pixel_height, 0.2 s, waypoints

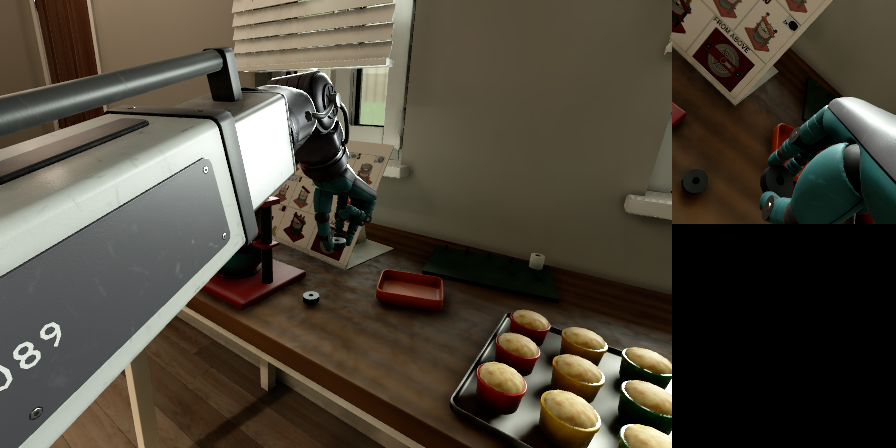R 9 194 527, -1 100 1, 58 0 82, 21, tips 15 28 122, 24 64 123, 5 65 123, -8 28 65, -16 31 56. Base. Camera 331, 1 30 95, 100 -4 0

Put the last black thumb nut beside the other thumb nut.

R351267095500501500485t502515495i499491498m500494498r500500499l500500501
